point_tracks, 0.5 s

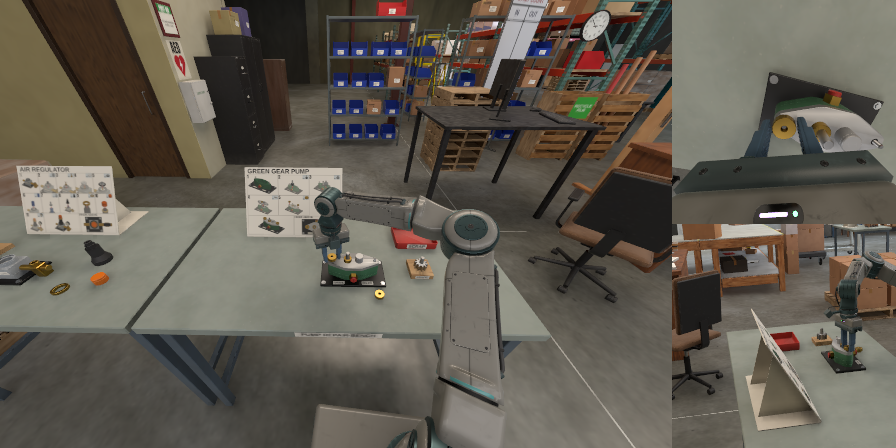R -14 114 779, 2 79 62, 95 -20 23, 36. Camera 648, 0 -80 -60
0: (329.8, 229.1, 0.705)
1: (323.2, 257.6, 0.773)
2: (338.5, 253.8, 0.786)

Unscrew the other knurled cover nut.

0: (329.2, 229.3, 0.707)
1: (322.8, 253.3, 0.791)
2: (338.5, 258.7, 0.769)
